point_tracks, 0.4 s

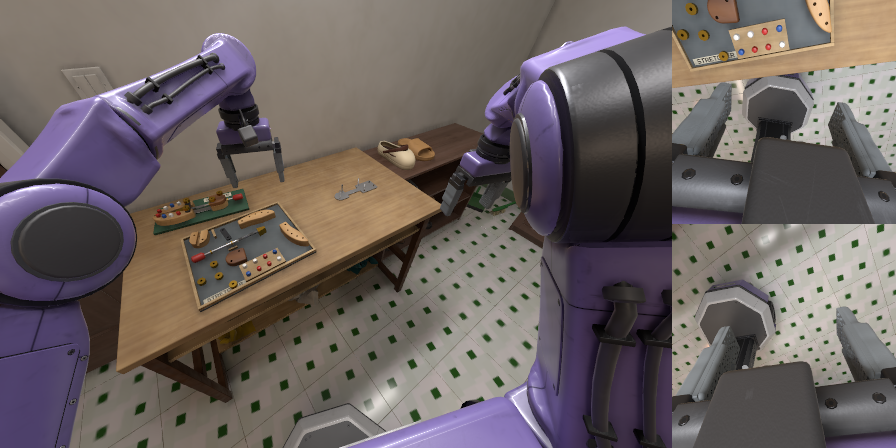R 299 -44 511, 0 71 70, 97 -16 17, 94. L -180 -107 518, 0 71 70, 97 -16 17, 94. Base. Head -13 45. Camera 604, 0 -71 -70
0: (492.0, 155.2, 0.427)
1: (443.7, 207.5, 0.502)
2: (487.4, 200.1, 0.521)
10: (242.1, 123.6, 0.434)
11: (282.1, 173.6, 0.527)
12: (231.3, 179.9, 0.508)
base: (0.000, 0.000, 0.000)
head: (-0.234, 0.780)

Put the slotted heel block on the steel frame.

0: (489.7, 154.6, 0.430)
1: (442.3, 206.9, 0.505)
2: (485.9, 199.4, 0.524)
10: (241.4, 123.8, 0.437)
11: (281.4, 173.5, 0.530)
12: (230.9, 179.8, 0.512)
base: (0.075, 0.000, 0.001)
